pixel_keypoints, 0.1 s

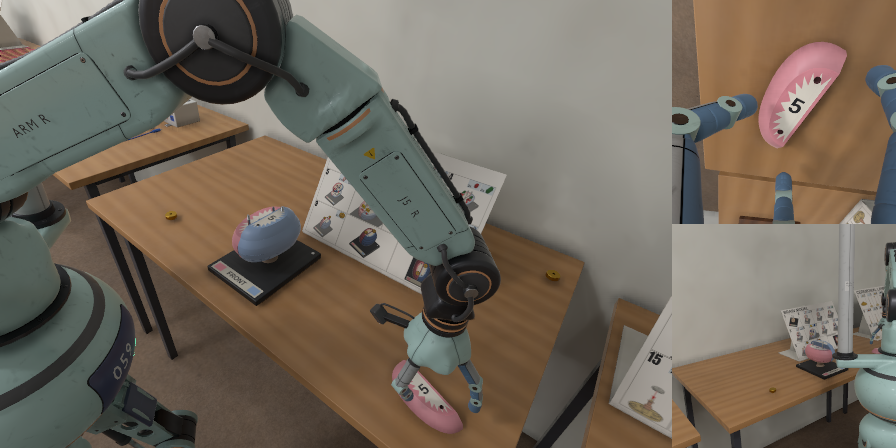R 141 253 586, -3 81 58, 83 -30 47, 111, tips 0 -33 146, 68 39 147, -68 39 147. Base. Camera 598, 4 -81 -58

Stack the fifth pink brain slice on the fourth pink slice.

R598678528553779524612716525t500500500i500500500m500500500 B500500500
